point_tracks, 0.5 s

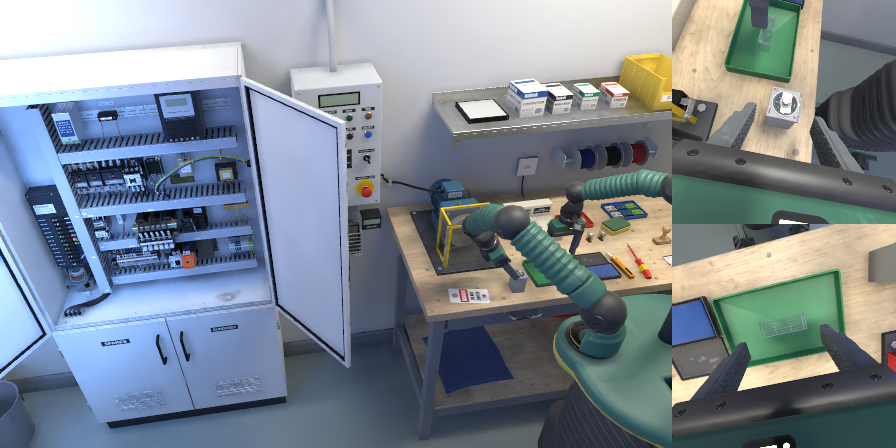R 807 104 1915, 3 80 61, -99 11 -11, 92. L 610 154 1843, 64 58 51, 10 60 -80, 72. Base. Camera 2259, -3 -80 -60
0: (565.7, 225.4, 1.842)
1: (572.3, 249.8, 1.921)
2: (543.3, 253.4, 1.909)
10: (493.5, 248.3, 1.781)
11: (515.0, 276.2, 1.806)
12: (505.4, 258.7, 1.879)
base: (0.000, 0.000, 0.000)

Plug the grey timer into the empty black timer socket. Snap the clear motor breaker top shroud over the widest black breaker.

0: (564.7, 230.4, 1.855)
1: (570.4, 254.7, 1.933)
2: (543.4, 258.1, 1.922)
10: (497.1, 251.9, 1.792)
11: (517.9, 278.5, 1.822)
12: (509.0, 262.7, 1.887)
